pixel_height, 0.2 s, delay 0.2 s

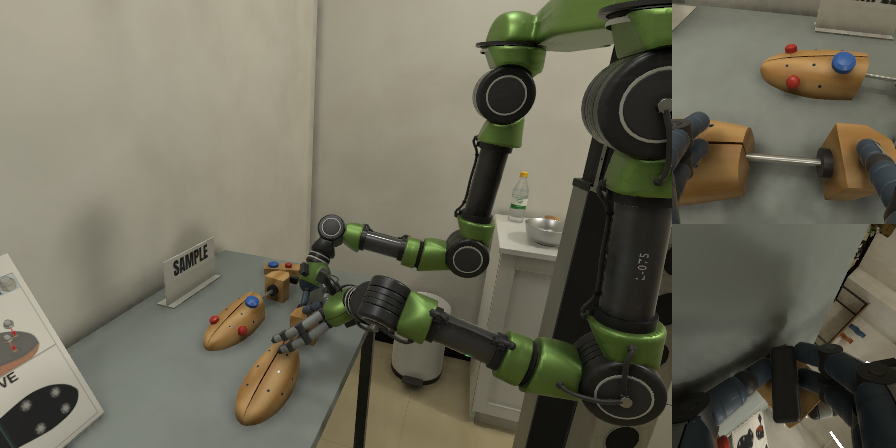R -19 517 866, 11 47 -88, 73 -64 -25, 14, tips 0 -16 145, 12 16 146, -12 15 146. L -57 466 742, -79 56 25, 30 1 95, 118, tips 0 68 145, 12 -67 147, -12 -68 146. Base. Camera 543, 2 32 95, 100 -5 0

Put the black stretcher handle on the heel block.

R316314027500500500502t500499500i500502500m500502500 L296328068499500499485t500500500i500500500m500506502 B500500500
